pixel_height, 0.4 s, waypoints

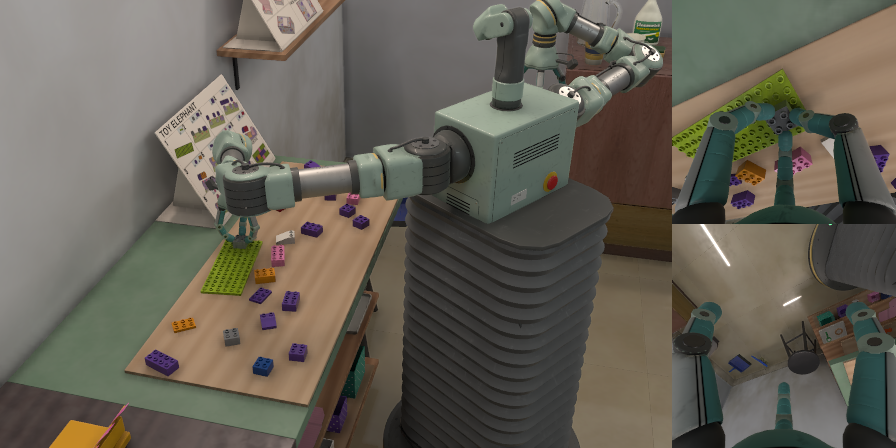R 532 817 1988, 0 100 0, -96 0 -29, 142, tips 0 -82 147, 71 41 147, -71 41 147. L -265 1010 1615, -1 100 0, 15 0 99, 25, tips 0 16 144, 20 -9 146, -21 -10 146. Base. Camera 1056, -1 52 85, 100 3 0

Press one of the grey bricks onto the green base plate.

R536096239 L239235045500498500485t500499500i493502498m507502498 B500500500
